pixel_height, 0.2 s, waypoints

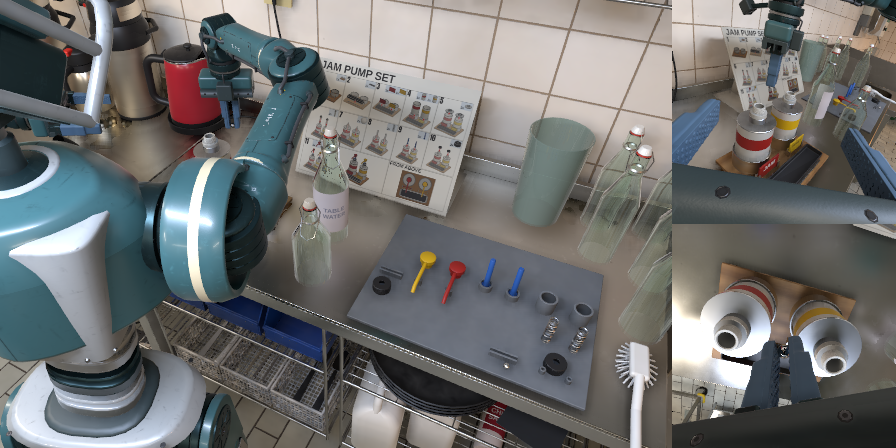R -239 607 1003, -2 100 0, 100 2 3, 10. L -500 546 938, 98 10 16, 16 1 -99, 110. Base. Camera 819, 0 68 73, 100 0 0

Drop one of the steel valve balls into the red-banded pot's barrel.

R215122208501497499490 L099112273
